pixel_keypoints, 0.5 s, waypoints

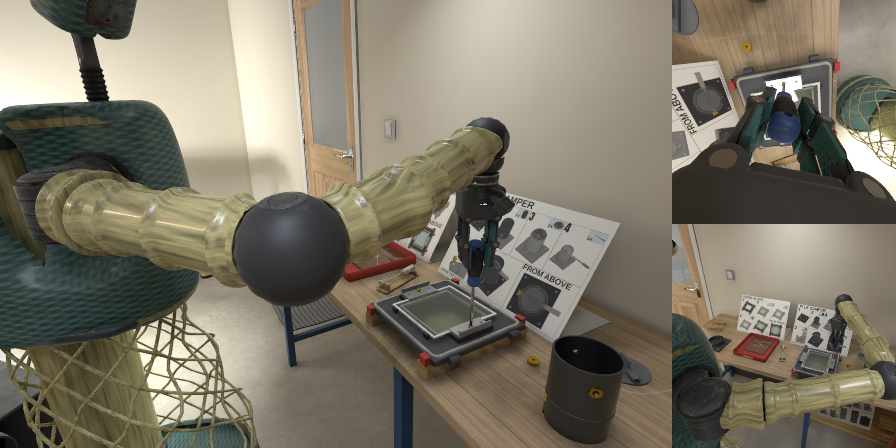R 287 64 778, 6 94 33, -100 5 4, 31. Base. Camera 568, -6 -94 -33

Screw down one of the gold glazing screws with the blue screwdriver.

R642462500648547493627544507 B500500500
